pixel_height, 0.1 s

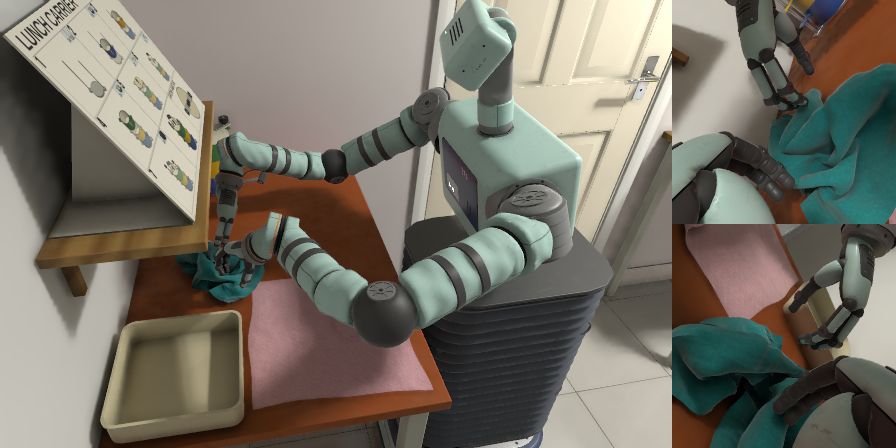R -261 689 884, -30 95 -6, 9 -3 -100, 40, tips 13 13 105, 18 65 106, 4 66 105. L -210 689 745, -25 97 -5, 79 17 -59, 40, tips 12 -13 105, 18 -65 105, 4 -66 105. Base. Camera 753, 1 59 80, 100 -1 0

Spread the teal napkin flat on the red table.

R221238056501499494499t500500500i500500500m500500500 L231278056501497495500t500500500i500499500m500500500 B500500500
